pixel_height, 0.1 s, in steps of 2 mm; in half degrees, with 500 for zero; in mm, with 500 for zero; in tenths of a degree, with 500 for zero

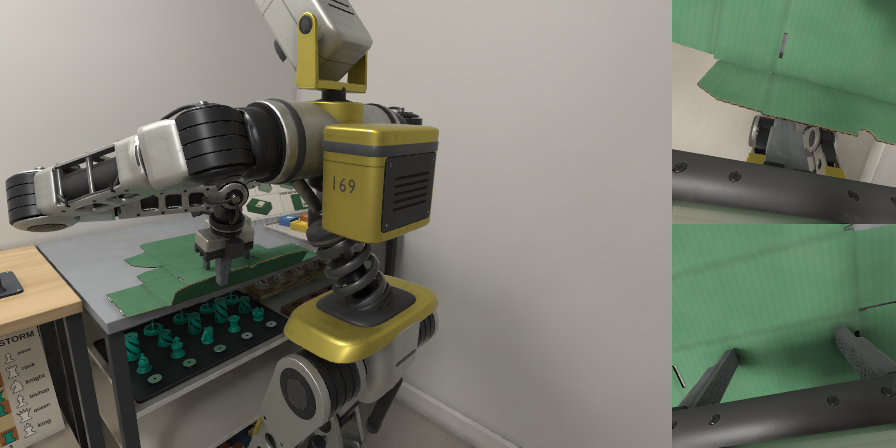R -285 400 972, -11 99 10, 69 0 72, 110. L -238 360 765, -17 97 16, 69 0 73, 0. Base. Camera 1217, 1 29 96, 100 -3 0

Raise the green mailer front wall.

R227261405500499499501 L212268434501500500500
